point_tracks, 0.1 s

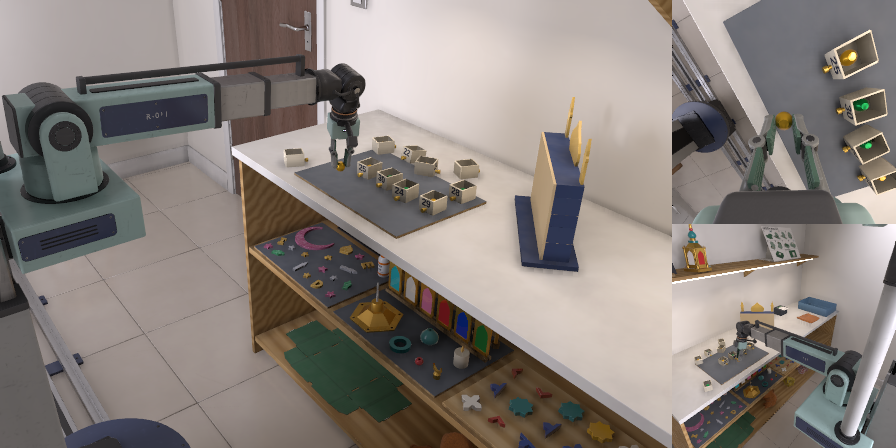R 12 -164 1725, -5 75 66, 97 -13 22, 22. Base. Camera 801, 1 -87 -49
0: (342.6, 120.0, 1.646)
1: (332.0, 160.4, 1.720)
2: (347.5, 158.7, 1.729)
base: (0.000, 0.000, 0.000)

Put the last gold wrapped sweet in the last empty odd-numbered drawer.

0: (364.3, 111.8, 1.655)
1: (353.4, 152.2, 1.730)
2: (367.3, 150.8, 1.738)
